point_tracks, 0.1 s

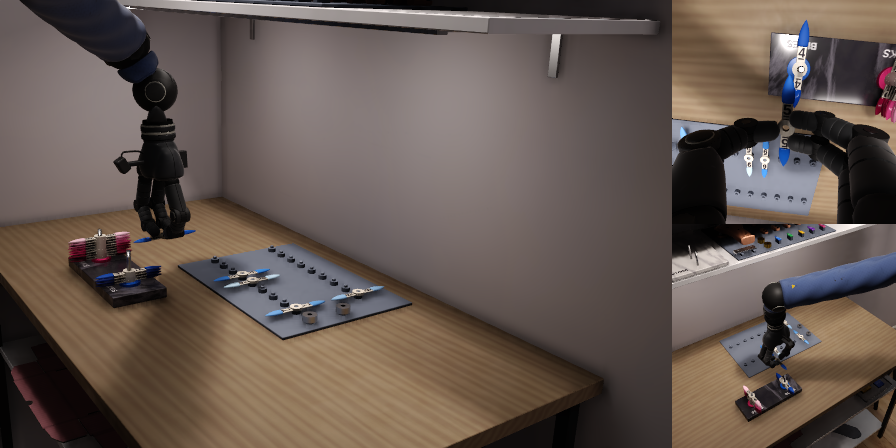R -311 22 1373, 2 97 25, -62 -19 76, 9, tips 0 -17 158, 15 15 160, -15 15 160. Base. Camera 534, 3 -96 -29
0: (160.3, 170.3, 1.343)
1: (168.7, 236.5, 1.362)
2: (161.6, 233.3, 1.384)
3: (0.000, -0.017, 0.158)
4: (0.015, 0.015, 0.160)
5: (-0.015, 0.015, 0.160)
base: (0.000, 0.000, 0.000)

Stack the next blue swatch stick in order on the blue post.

0: (133.1, 174.0, 1.323)
1: (139.9, 240.7, 1.345)
2: (135.3, 238.5, 1.360)
3: (0.000, -0.014, 0.157)
4: (0.015, 0.012, 0.159)
5: (-0.015, 0.013, 0.159)
